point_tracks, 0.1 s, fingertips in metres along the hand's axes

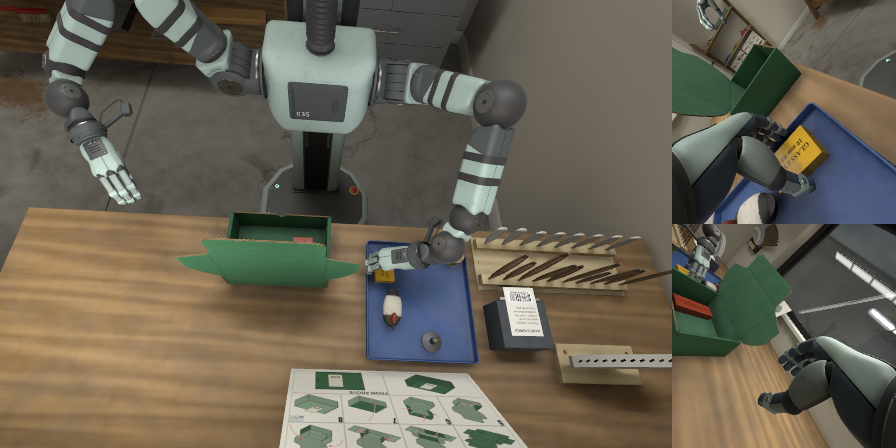R -428 -72 719, 18 69 70, 51 54 -67, 46, tips 13 10 104, 17 69 105, 4 68 106, -10 69 102. L 127 104 881, -8 41 91, 100 5 6, 66, tips 13 0 105, 18 -77 105, 3 -79 106, -10 -78 102. Base. Camera 1687, 7 -41 -91
0: (94.4, 139.8, 0.635)
1: (130.7, 181.7, 0.741)
2: (134.4, 196.5, 0.697)
3 thumb: (0.013, 0.010, 0.104)
4 index: (0.017, 0.069, 0.105)
5 middle: (0.004, 0.068, 0.106)
6 ring: (-0.010, 0.069, 0.102)
10: (395.0, 247.4, 0.772)
11: (400.4, 264.0, 0.884)
12: (367.7, 262.5, 0.879)
13 thumb: (0.013, 0.000, 0.105)
14 index: (0.018, -0.077, 0.105)
15 middle: (0.003, -0.079, 0.106)
16 ring: (-0.010, -0.078, 0.102)
base: (0.000, 0.000, 0.000)

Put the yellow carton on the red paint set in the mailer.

0: (94.5, 139.4, 0.635)
1: (130.8, 181.3, 0.741)
2: (134.5, 196.1, 0.697)
4 index: (0.018, 0.068, 0.106)
10: (393.8, 248.7, 0.782)
11: (397.7, 264.9, 0.893)
12: (368.4, 263.6, 0.889)
13 thumb: (0.013, -0.004, 0.105)
14 index: (0.018, -0.072, 0.105)
15 middle: (0.003, -0.074, 0.106)
16 ring: (-0.010, -0.073, 0.102)
